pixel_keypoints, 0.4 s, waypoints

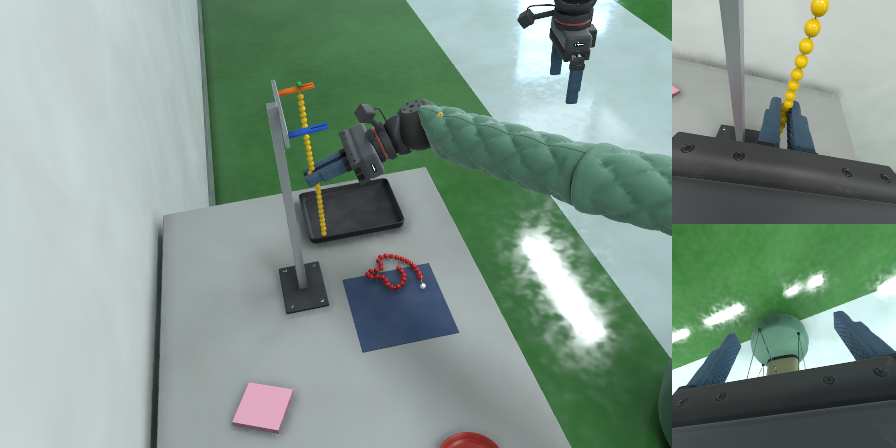R 453 -282 1313, 9 77 64, 0 -64 77, 110. L -43 -85 1168, -90 42 12, -18 -61 77, 9. Camera 879, -9 -77 -64

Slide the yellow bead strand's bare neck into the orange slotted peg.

R733202500734312500716266500 L536384500474422498476433502
